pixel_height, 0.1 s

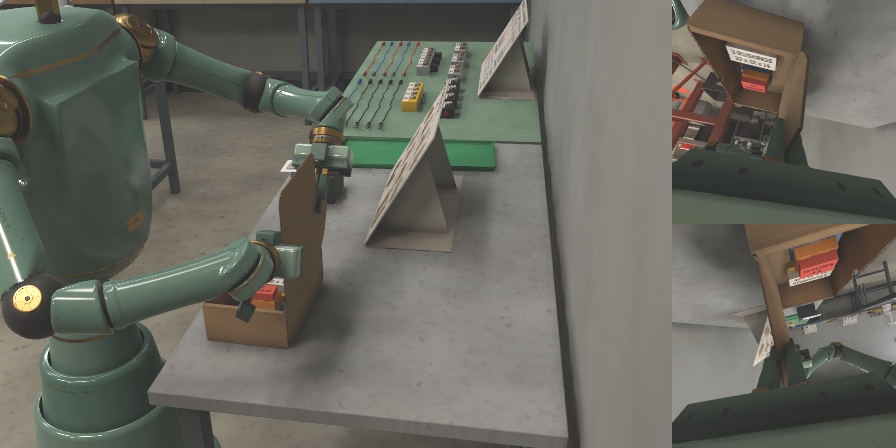R -112 627 1140, 23 37 90, -97 -1 25, 9. L -66 623 1314, -18 70 -70, 97 1 -24, 3. Base. Camera 805, -2 45 89, 100 4 0

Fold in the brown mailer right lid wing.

R286251178500501500499 L314205182500500500521 B500500500
